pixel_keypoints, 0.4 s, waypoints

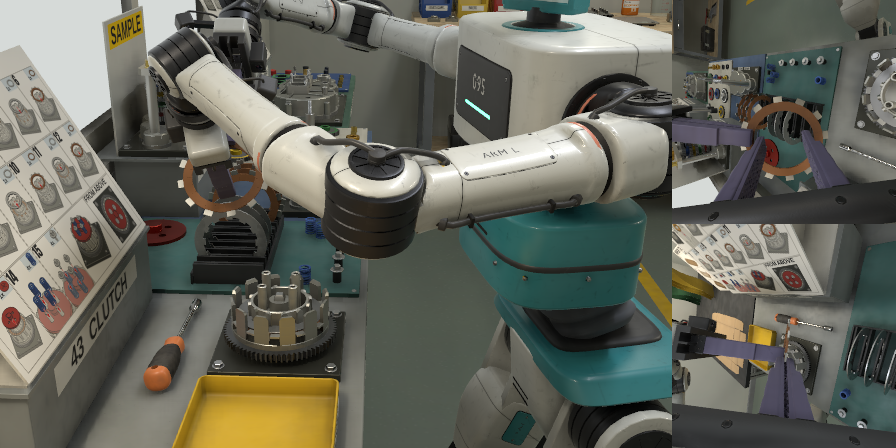R -156 -123 1144, -3 92 -39, 4 39 92, 2. L -159 -75 1109, 3 40 92, 22 89 -39, 54. Base. Camera 549, 0 -93 -37

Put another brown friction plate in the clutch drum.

R399267500391367502393376498 L372357506393463502382380508
